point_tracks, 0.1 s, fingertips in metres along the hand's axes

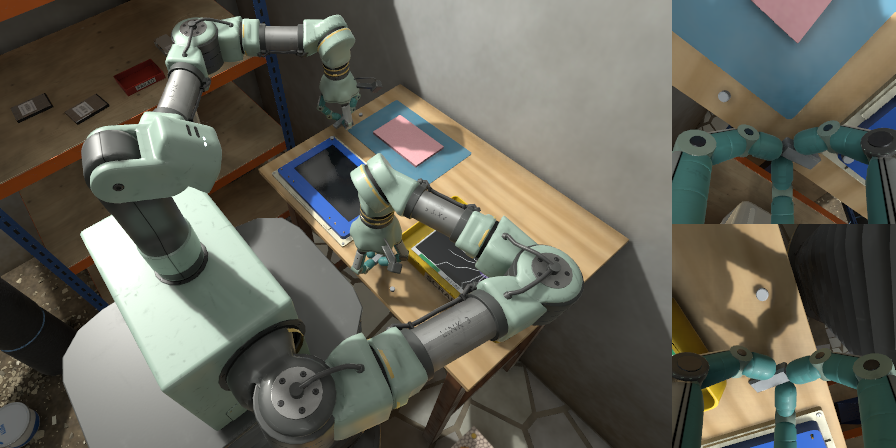R 77 77 918, 4 61 79, -98 -14 15, 12, tips 0 -16 132, 10 5 130, -12 8 132. L 19 -265 1159, 11 54 84, 30 78 -54, 11, tips 0 18 133, 9 -5 130, -10 -8 133. Base. Camera 1644, -8 -57 -82
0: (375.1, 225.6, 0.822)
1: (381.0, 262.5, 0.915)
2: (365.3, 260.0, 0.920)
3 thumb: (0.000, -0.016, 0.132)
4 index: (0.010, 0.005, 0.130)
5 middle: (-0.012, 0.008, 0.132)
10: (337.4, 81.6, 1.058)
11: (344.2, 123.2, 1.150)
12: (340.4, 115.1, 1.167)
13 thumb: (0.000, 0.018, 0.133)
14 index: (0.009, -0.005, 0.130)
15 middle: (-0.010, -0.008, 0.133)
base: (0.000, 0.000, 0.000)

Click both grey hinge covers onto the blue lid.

0: (364.6, 210.3, 0.823)
1: (369.5, 247.3, 0.918)
2: (359.8, 248.9, 0.916)
3 thumb: (0.000, -0.011, 0.129)
4 index: (0.009, 0.005, 0.130)
5 middle: (-0.007, 0.001, 0.126)
10: (323.8, 89.8, 1.024)
11: (331.8, 129.6, 1.121)
12: (326.7, 125.4, 1.130)
13 thumb: (0.000, 0.013, 0.130)
14 index: (0.007, -0.004, 0.129)
15 middle: (-0.005, -0.001, 0.128)
